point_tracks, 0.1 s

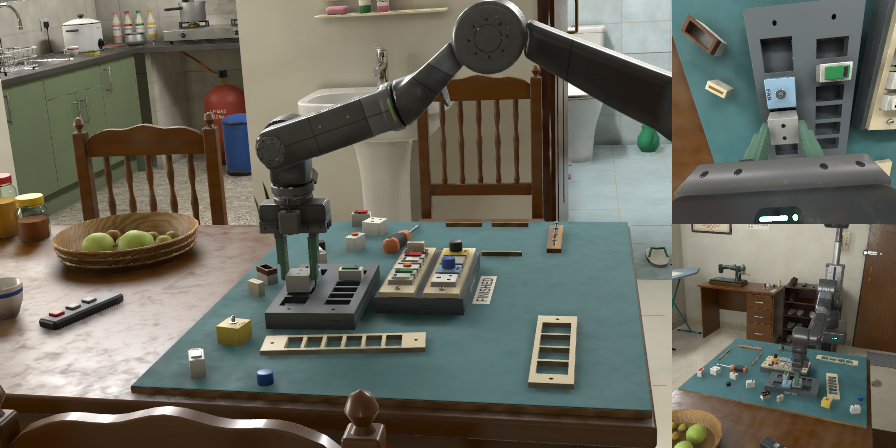R -60 80 1619, 7 96 26, 98 -1 -21, 39. Base. Camera 573, -7 -96 -26
0: (292.9, 200.9, 1.588)
1: (281.6, 271.1, 1.625)
2: (316.0, 271.0, 1.613)
base: (0.000, 0.000, 0.000)

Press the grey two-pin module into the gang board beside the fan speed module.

0: (293.1, 204.6, 1.588)
1: (293.1, 274.4, 1.623)
2: (305.0, 274.4, 1.619)
